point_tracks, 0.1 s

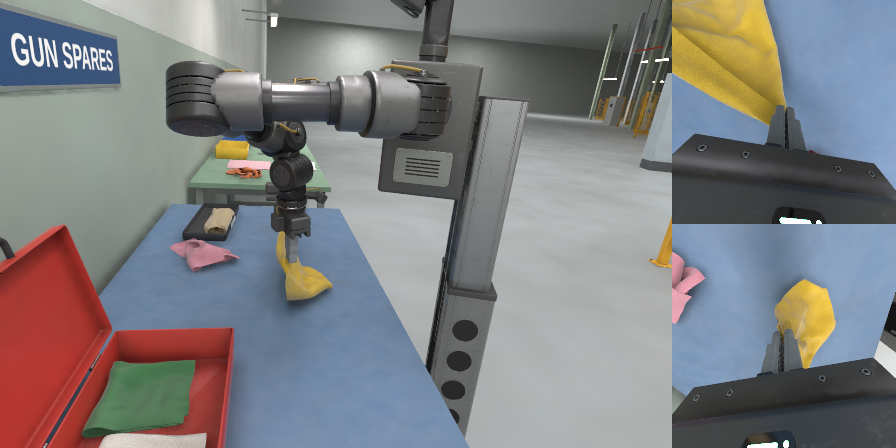R -146 1 1197, -2 97 24, 98 -2 17, 4. L -106 78 979, -5 91 40, 47 37 -80, 2. Base. Camera 1351, 7 -95 -32
0: (284.5, 182.1, 1.168)
1: (280.7, 223.3, 1.195)
2: (288.9, 223.1, 1.199)
10: (290.6, 208.7, 0.931)
11: (292.3, 257.7, 0.970)
12: (288.8, 253.7, 0.988)
base: (0.000, 0.000, 0.000)

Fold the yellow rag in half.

0: (286.2, 178.8, 1.172)
1: (283.4, 220.0, 1.200)
2: (290.3, 219.8, 1.203)
10: (288.8, 203.3, 0.930)
11: (290.8, 252.3, 0.970)
12: (287.9, 248.7, 0.987)
